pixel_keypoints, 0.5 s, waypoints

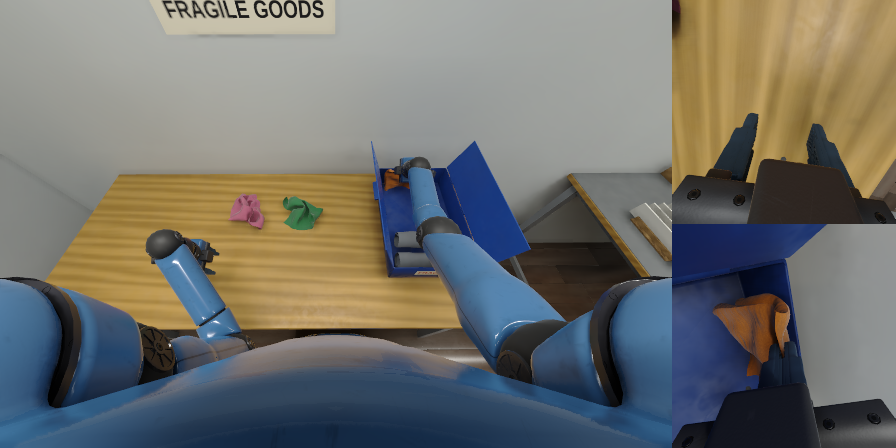R 283 -231 990, 0 -17 99, -1 -99 -17, 3. L -423 133 764, 0 37 93, 0 93 -37, 54. Base. Head 0 58. Camera 830, 0 -53 -85

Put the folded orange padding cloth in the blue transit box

R570454514561456511562453514 L355544500 B500500500
